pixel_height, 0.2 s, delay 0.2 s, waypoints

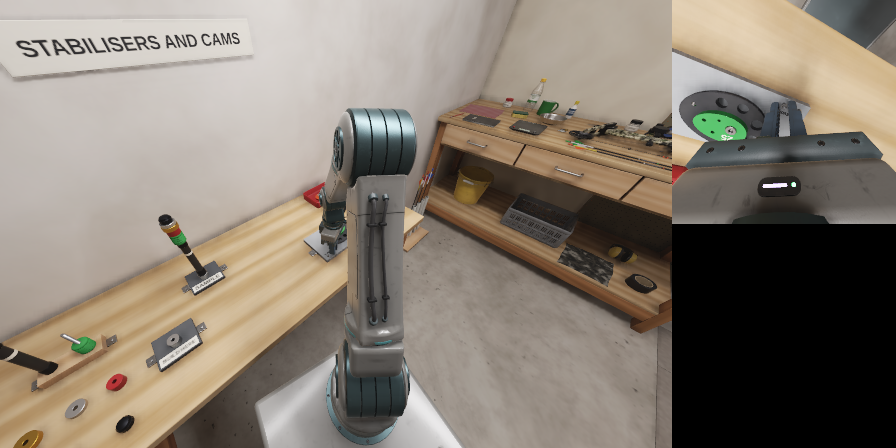R -9 611 528, 0 100 -1, -31 -1 -95, 12. Base. Camera 645, 0 68 73, 100 0 0

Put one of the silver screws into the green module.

R332249027500500500500 B500500500
